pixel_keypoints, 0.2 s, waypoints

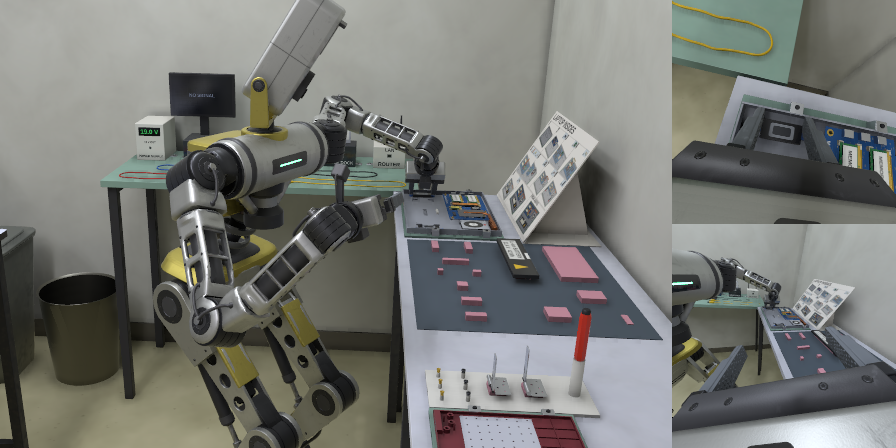R 64 -35 1370, 37 -21 90, 88 -22 -42, 110. L 256 -100 2145, 1 50 87, 100 4 -4, 53. Base. Camera 1415, 2 -95 -32

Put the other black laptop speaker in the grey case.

R510491500 L588416501595450500573449500 B500500500
